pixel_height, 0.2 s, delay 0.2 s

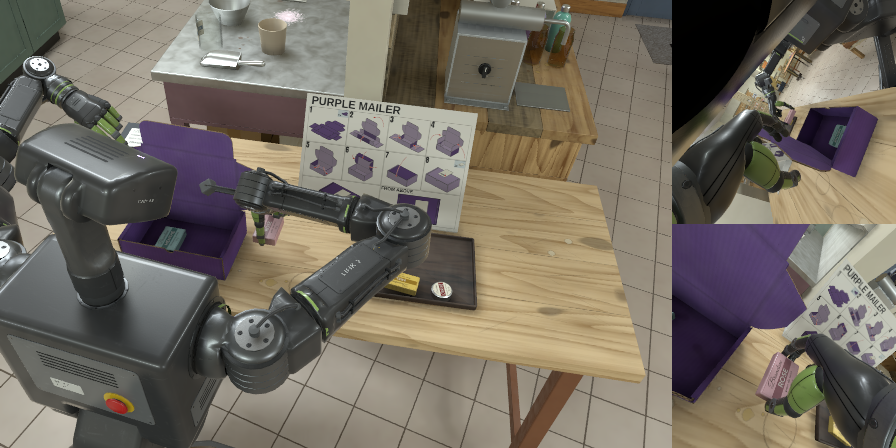R -109 921 928, 1 100 0, 20 0 98, 69, tips 15 4 125, 23 88 125, 6 88 125, -10 42 56, -22 42 51. L -467 836 1087, 55 83 0, -61 41 68, 55, tips 15 -12 124, 24 -82 125, 7 -82 125, -10 -40 67, -21 -39 59. Base. Camera 1051, 3 70 71, 100 -5 0

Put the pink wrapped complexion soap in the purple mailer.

R211219113500499501486t502543492i499477498m500477495r500500500l500500500 L114145215500500500499t500500500i500501500m500500501r500500501l500500500 B500500500
